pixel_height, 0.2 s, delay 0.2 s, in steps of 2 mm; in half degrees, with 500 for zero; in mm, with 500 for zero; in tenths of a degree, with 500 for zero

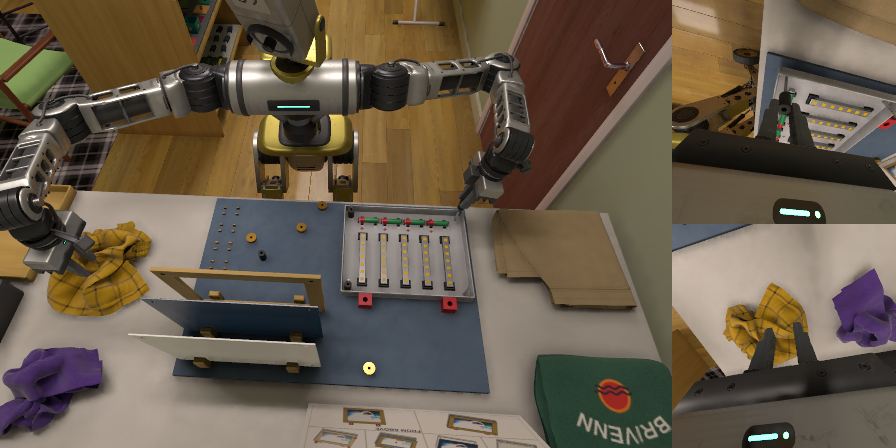R -517 731 347, 0 100 0, -6 0 -100, 26. L 322 814 562, -21 98 1, -5 0 -100, 16. Base. Camera 1726, 0 86 52, 100 0 0

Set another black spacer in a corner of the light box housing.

R084263498 L463201453500500499484 B500500500
